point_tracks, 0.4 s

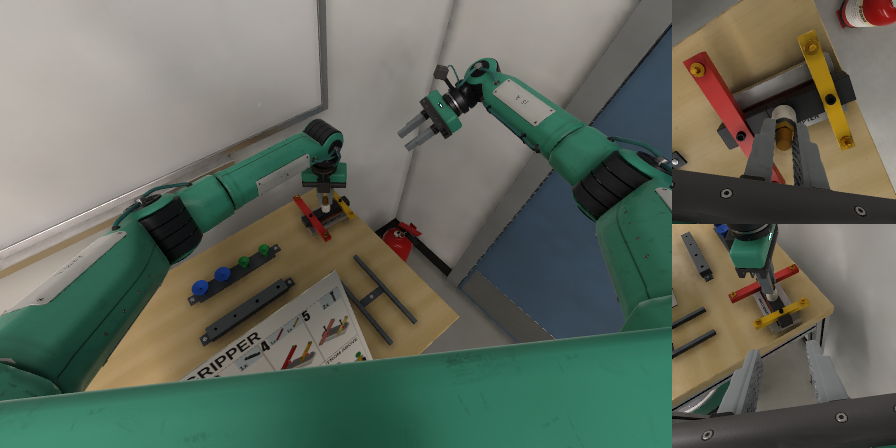R 180 -216 775, -75 52 42, -25 -80 55, 40. L -29 -69 847, 0 57 82, 100 2 -2, 16. Base. Camera 742, 0 -57 -82
0: (448.2, 106.2, 0.724)
1: (410.3, 146.0, 0.758)
2: (401.5, 130.8, 0.791)
10: (323.1, 167.1, 0.749)
11: (330.9, 198.3, 0.847)
12: (318.1, 198.1, 0.847)
base: (0.000, 0.000, 0.000)

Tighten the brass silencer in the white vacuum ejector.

0: (448.2, 106.2, 0.724)
1: (410.3, 145.9, 0.758)
2: (401.5, 130.8, 0.791)
10: (323.0, 167.6, 0.750)
11: (328.1, 202.5, 0.840)
12: (320.8, 194.7, 0.856)
